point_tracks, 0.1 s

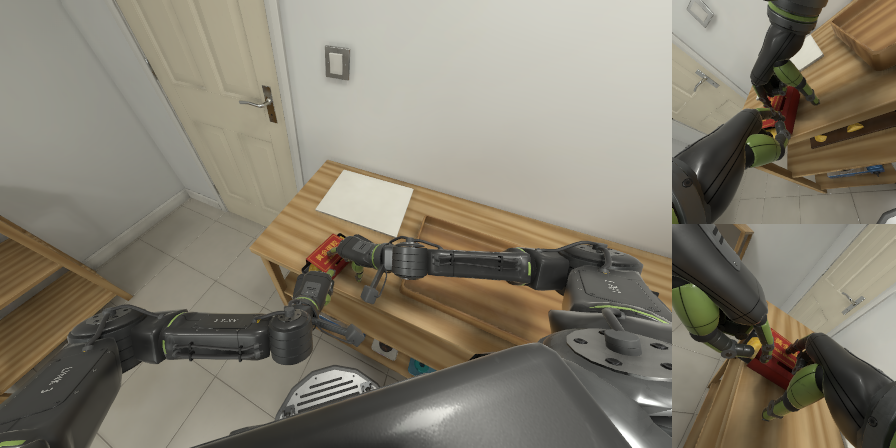R 22 115 623, -18 51 84, -75 -63 22, 64, tips 15 -7 125, 15 100 125, 7 43 74, -10 40 66, -21 39 60. L -33 185 576, 3 49 87, -17 86 -48, 0, tips 32 -78 94, 29 -110 121, 5 -40 64, -10 -38 59, -22 -38 54. Base. Head -14 50. Camera 594, 0 -64 -77
0: (353.8, 246.1, 0.522)
1: (354.5, 274.5, 0.614)
2: (331.7, 254.5, 0.632)
3: (0.015, -0.007, 0.125)
4: (0.015, 0.100, 0.125)
5: (0.007, 0.043, 0.074)
6: (-0.010, 0.040, 0.066)
7: (-0.021, 0.039, 0.060)
10: (317.7, 283.1, 0.472)
11: (321.3, 299.0, 0.572)
12: (322.9, 291.1, 0.581)
13: (0.032, -0.078, 0.094)
14: (0.029, -0.110, 0.121)
15: (0.005, -0.040, 0.064)
16: (-0.010, -0.038, 0.059)
17: (-0.022, -0.038, 0.054)
base: (0.000, 0.000, 0.000)
head: (-0.243, 0.872)

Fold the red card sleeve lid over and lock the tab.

0: (353.5, 246.7, 0.525)
1: (354.4, 275.0, 0.616)
2: (331.6, 255.0, 0.635)
3: (0.015, -0.007, 0.124)
10: (317.8, 283.2, 0.474)
11: (321.1, 299.6, 0.573)
12: (322.7, 291.7, 0.583)
14: (0.028, -0.105, 0.123)
15: (0.005, -0.040, 0.063)
16: (-0.010, -0.037, 0.059)
17: (-0.022, -0.038, 0.055)
head: (-0.241, 0.872)
